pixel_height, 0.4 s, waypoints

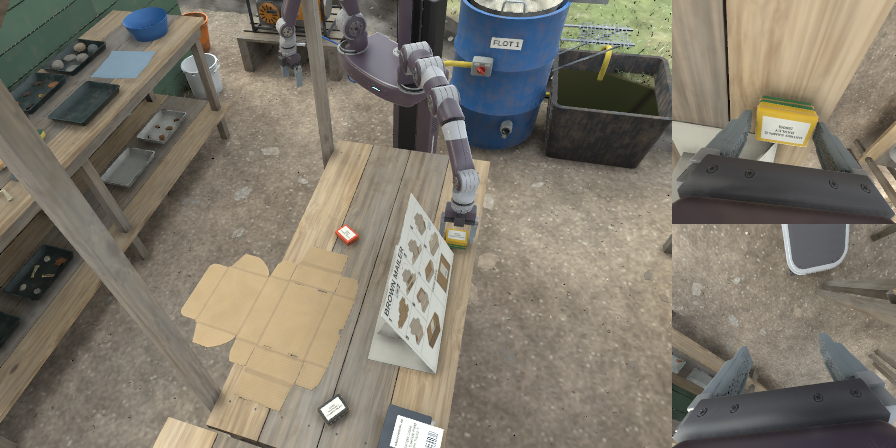R -277 1123 1773, -3 100 -2, 61 1 -79, 94. L 299 1251 980, -4 99 -16, 97 0 -26, 86. Base. Camera 1288, -6 76 65, 100 8 0

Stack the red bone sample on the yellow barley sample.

R291078165 L445222070499506503500 B500500500
